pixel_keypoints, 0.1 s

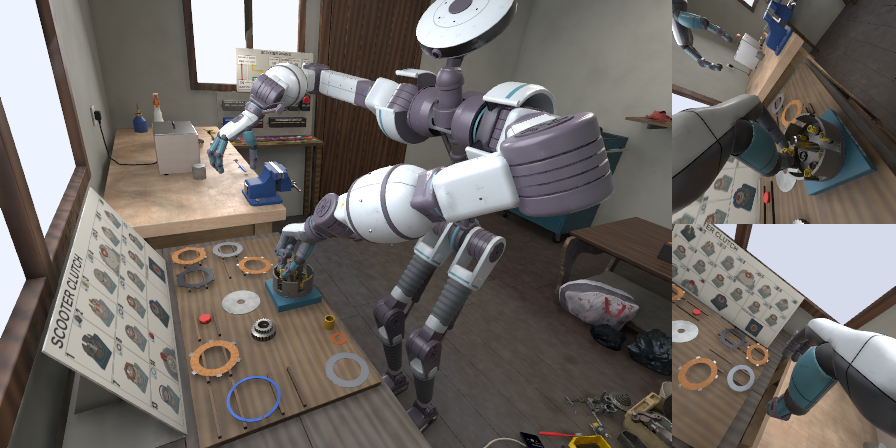R -317 -187 1154, -7 90 43, -85 17 -51, 86, tips 22 5 153, 30 111 155, 6 112 154. L -141 120 967, -45 86 25, 51 48 -71, 1, tips 21 -43 153, 24 -71 155, 9 -56 79. Base. Camera 647, 8 -90 -44

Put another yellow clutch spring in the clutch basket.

R399355500417409502382414498t500500500i500500500m500500500 L466511504447571506445566500t502490497i502509497m500500500 B500500500
